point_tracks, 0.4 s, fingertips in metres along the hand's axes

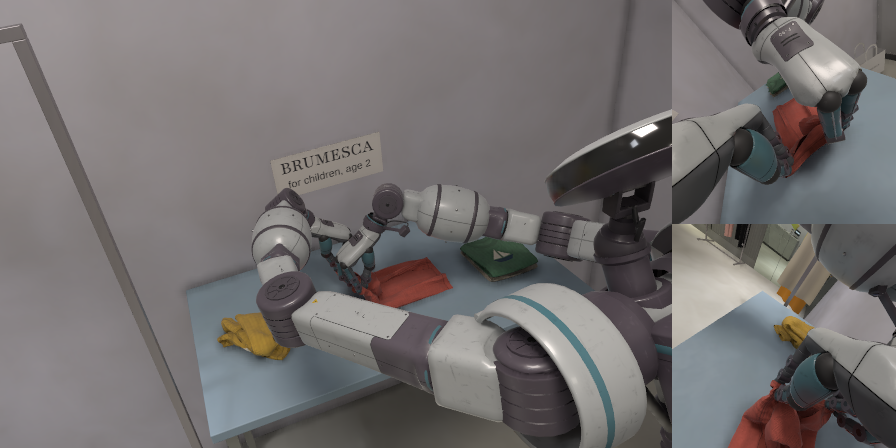R 63 168 1474, 13 84 53, -94 28 -20, 0, tips 21 45 154, 31 62 155, 3 60 155. L 11 118 1565, 15 84 52, -93 30 -22, 0, tips 19 -49 153, 30 -58 153, 5 -63 154. Base. Camera 1030, -13 -84 -53
0: (352.9, 248.6, 1.411)
1: (361.4, 283.0, 1.476)
2: (354.6, 285.2, 1.472)
3 thumb: (0.021, 0.045, 0.154)
4 index: (0.031, 0.062, 0.155)
5 middle: (0.003, 0.060, 0.155)
10: (332.7, 229.1, 1.502)
11: (335.6, 264.5, 1.563)
12: (341.9, 262.4, 1.567)
13 thumb: (0.019, -0.049, 0.153)
14 index: (0.030, -0.058, 0.153)
15 middle: (0.005, -0.063, 0.154)
base: (0.000, 0.000, 0.000)

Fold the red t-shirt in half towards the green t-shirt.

0: (363.3, 239.9, 1.410)
1: (371.5, 274.8, 1.475)
2: (364.7, 277.0, 1.471)
3 thumb: (0.025, 0.082, 0.138)
4 index: (0.028, 0.039, 0.144)
5 middle: (0.006, 0.049, 0.149)
10: (344.0, 219.6, 1.501)
11: (345.8, 255.6, 1.561)
12: (352.2, 253.6, 1.565)
13 thumb: (0.026, -0.082, 0.138)
14 index: (0.028, -0.038, 0.144)
15 middle: (0.007, -0.053, 0.149)
